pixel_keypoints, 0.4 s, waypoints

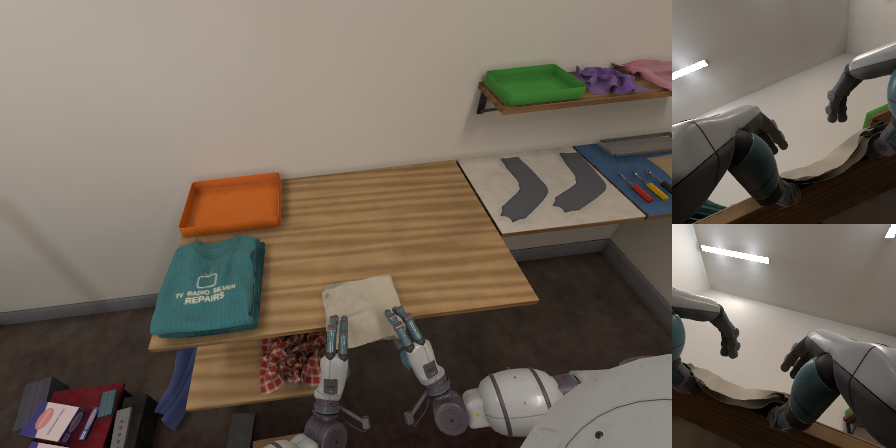R 153 268 932, -47 -58 67, -9 -72 -69, 65, tips 21 14 153, 30 101 155, 6 98 155. L 15 286 932, 12 -68 73, 6 74 68, 63, tips 22 -14 153, 30 -96 154, 6 -98 154. Base. Camera 1660, -6 -71 -71

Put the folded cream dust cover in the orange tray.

R583703503555658498556637508t500506500i500492500m500492500 L499723503505667497504647508t500493500i500507500m500508500 B500500500
